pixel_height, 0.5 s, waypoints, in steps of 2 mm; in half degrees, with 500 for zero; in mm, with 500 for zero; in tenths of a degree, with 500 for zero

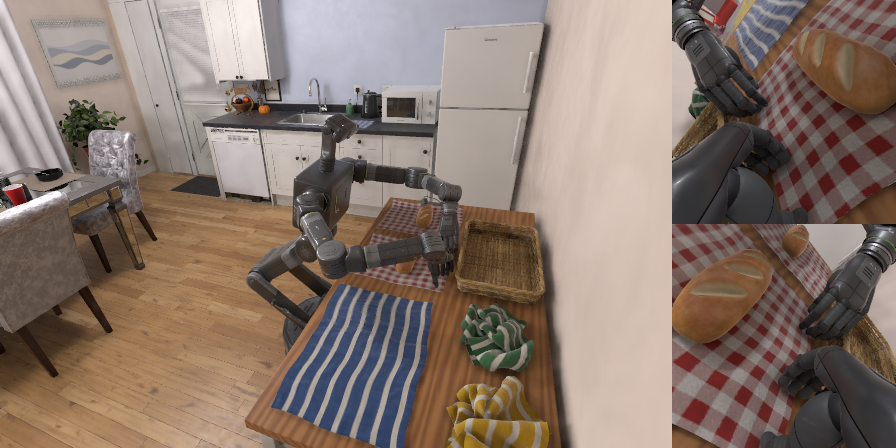R 309 797 1030, 14 99 -6, 39 0 92, 52, tips 15 14 124, 21 80 125, 4 80 125, -12 81 122, -27 83 109. L 383 797 1208, 15 99 -6, 39 0 92, 52, tips 15 -14 124, 21 -80 125, 4 -81 125, -12 -81 122, -28 -83 109. Base. Camera 1674, -3 48 88, 100 6 0

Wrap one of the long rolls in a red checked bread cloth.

R437278436500499501501t499500500i500500500m500500500r500499500l500500500 L445250436500500501500t500500500i500500499m500500499r500500500l500499500 B500500500
